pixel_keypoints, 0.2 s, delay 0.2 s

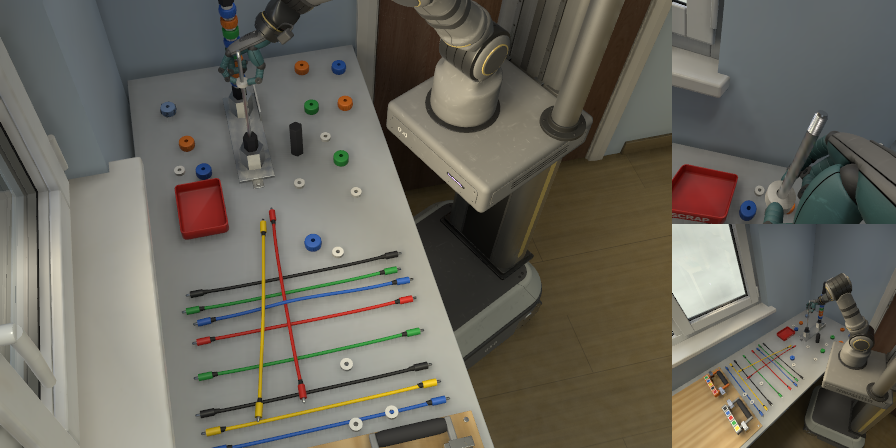R -187 -276 1518, -6 87 49, -99 -11 7, 9, tips 15 23 91, 15 54 92, 5 37 56. Base. Camera 1344, 0 -57 -82

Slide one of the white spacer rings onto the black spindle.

R412262557416346556406344555t500503499i501496498m500501499 B500500500
